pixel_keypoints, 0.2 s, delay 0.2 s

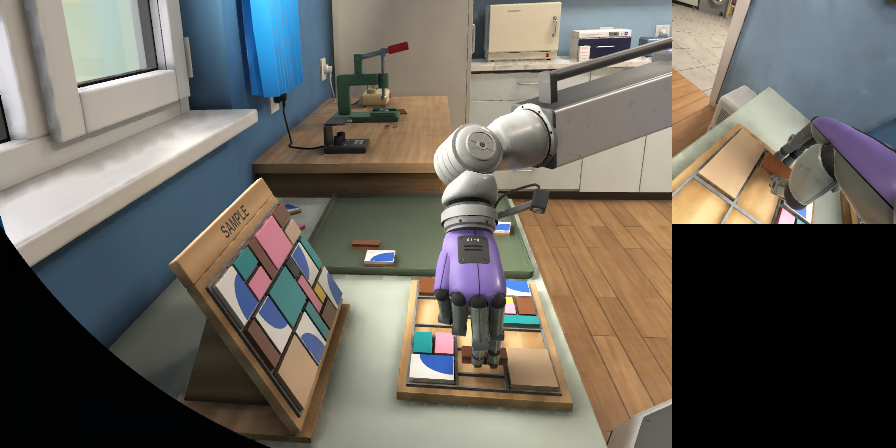R 171 144 695, 6 95 32, -15 32 -93, 19, tips 15 30 122, 23 64 123, 6 64 123, -8 29 64, -17 31 57. Base. Camera 1205, -4 -94 -33

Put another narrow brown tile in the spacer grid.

R646558482643696474645713493t501511497i499494499m500494498r500500499l501500501 B500500500
